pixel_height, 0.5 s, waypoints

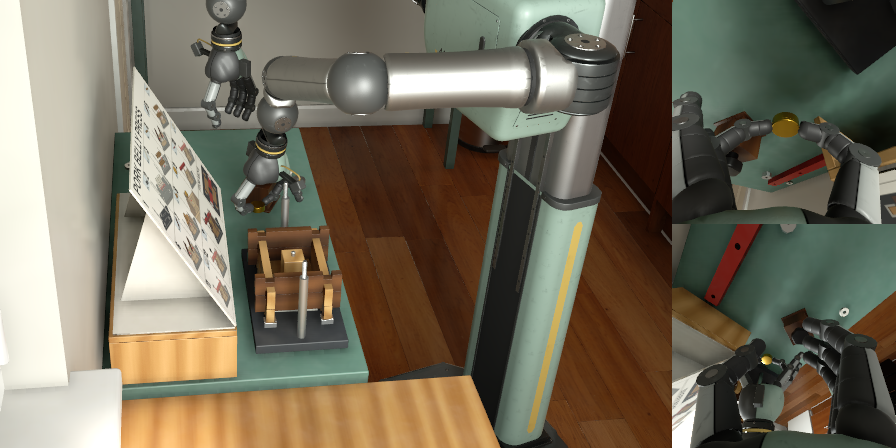R -168 879 1724, 0 100 0, 59 0 80, 43, tips 0 -31 145, 23 30 146, 0 30 146, -23 30 147. L -96 1019 1600, -15 98 14, -71 -1 -71, 26, tips 0 24 129, 23 -92 137, 0 -19 131, -23 -91 138. Base. Camera 1078, 3 55 84, 100 -6 0

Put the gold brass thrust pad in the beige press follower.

R181148112501556498498t500501500i500499500m500499500r500499500 L258151184499511500484t500496499i500507504m500506498r500498499 B500500500
